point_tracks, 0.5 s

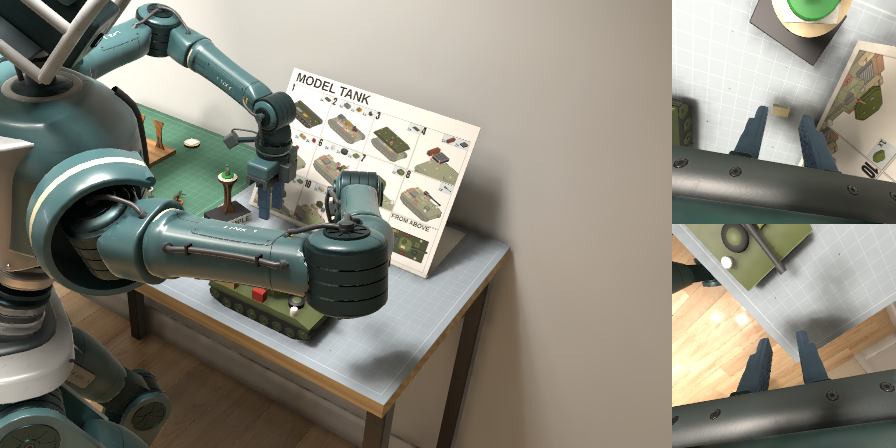R 19 129 1201, -5 83 55, 85 -26 47, 29. L -129 -32 1512, -8 83 55, 47 -45 76, 36. Base. Camera 888, 7 -83 -56
0: (352.6, 243.0, 1.135)
1: (334.3, 310.5, 1.190)
2: (360.3, 301.0, 1.213)
10: (272.0, 153.2, 1.446)
11: (277.2, 200.7, 1.533)
12: (261.9, 213.1, 1.491)
base: (0.000, 0.000, 0.000)

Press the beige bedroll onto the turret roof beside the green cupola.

0: (402.6, 287.6, 1.081)
1: (380.3, 356.1, 1.136)
2: (406.6, 345.5, 1.159)
10: (277.4, 162.8, 1.449)
11: (282.6, 209.7, 1.536)
12: (267.5, 222.5, 1.494)
